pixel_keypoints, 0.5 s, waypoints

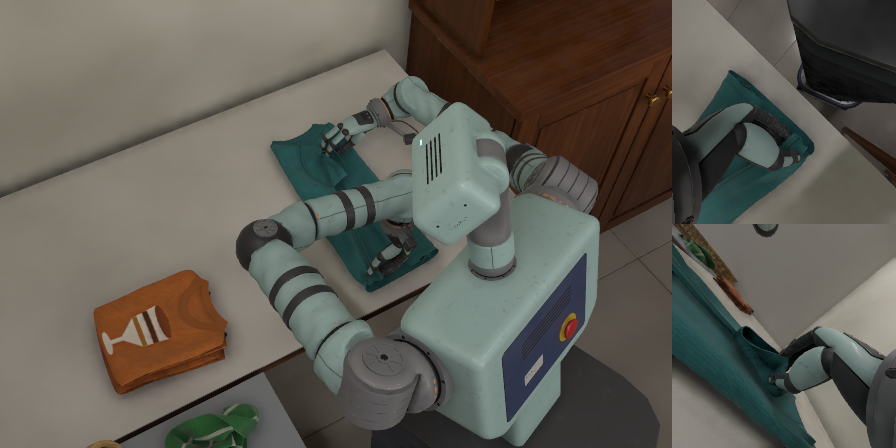R -8 -153 1728, -60 65 46, -65 -7 -76, 12, tips 13 27 105, 17 52 105, 4 52 105. L 78 93 1556, -61 71 34, -60 -13 -79, 15, tips 13 -24 105, 17 -51 105, 4 -52 105. Base. Camera 1331, 1 -60 -80

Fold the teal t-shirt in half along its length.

R545314499515377500503373497t500496500i500504500m500504500 L596486499549552498561554501t500501500i500495500m500496500 B500500500
